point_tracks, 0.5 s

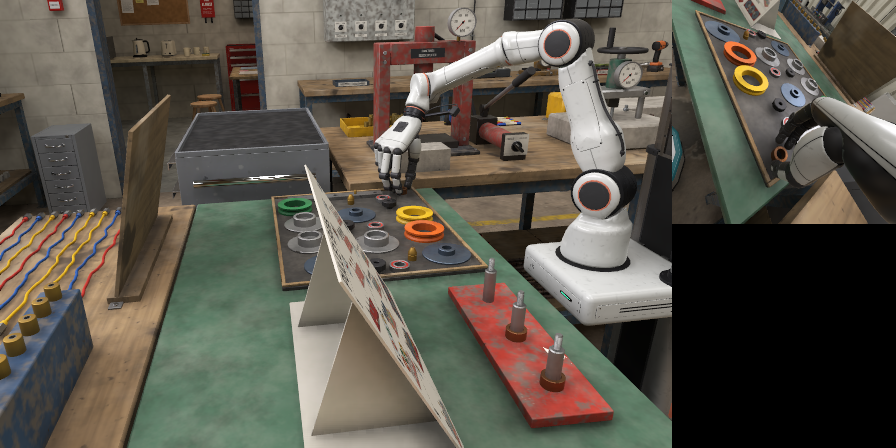R 191 -112 1516, 4 93 37, -70 29 -66, 32, tips 21 41 176, 33 94 178, 9 94 177, -14 57 93, -30 56 84. Base. Camera 501, -3 -93 -37
0: (401.5, 143.4, 1.472)
1: (406.7, 182.2, 1.533)
2: (395.6, 186.6, 1.499)
3: (0.021, 0.041, 0.176)
4: (0.033, 0.094, 0.178)
5: (0.009, 0.094, 0.177)
6: (-0.014, 0.057, 0.093)
7: (-0.030, 0.056, 0.084)
base: (0.000, 0.000, 0.000)

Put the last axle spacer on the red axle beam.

0: (401.5, 144.3, 1.473)
1: (404.0, 184.0, 1.526)
2: (398.0, 186.4, 1.507)
3: (0.023, 0.064, 0.170)
4: (0.032, 0.083, 0.175)
5: (0.009, 0.083, 0.174)
6: (-0.014, 0.057, 0.088)
7: (-0.029, 0.056, 0.079)
